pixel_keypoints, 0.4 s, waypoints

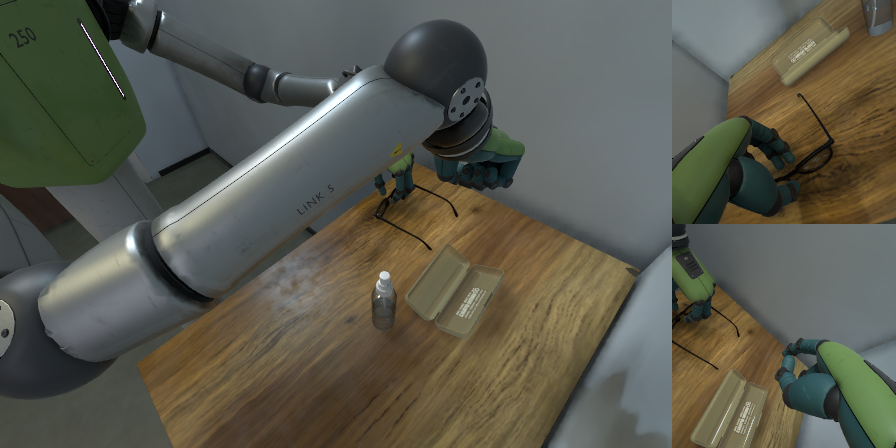R 162 -32 422, 15 72 68, 70 -56 44, 0, tips 33 78 95, 29 110 121, 5 41 64, -10 38 59, -22 38 55. L 122 -70 724, 9 68 72, -76 -43 50, 20, tips 15 -30 124, 23 -65 125, 6 -65 125, -10 -40 66, -21 -39 59. Camera 532, -9 -68 -72

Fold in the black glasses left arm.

Rt500500500m500499500r500500500l500500500 L554386502547451497556457507t500496500i500506500m500506500r500500501l500501500
